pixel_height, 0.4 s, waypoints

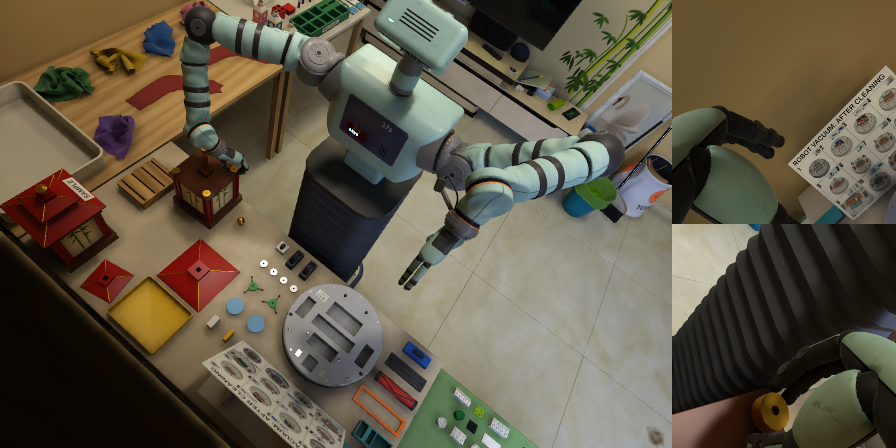R -102 1125 826, 1 100 -1, 100 -1 -2, 33, tips 13 16 104, 20 62 105, 6 62 105. L 320 681 323, 0 100 0, 60 0 80, 81, tips 13 10 103, 18 -89 104, 3 -90 105. Base. Camera 1320, 19 85 50, 98 -22 0

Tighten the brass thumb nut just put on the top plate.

R232169195501460501501t500500500i500499500m500500500 L416265640500500500500 B500500500
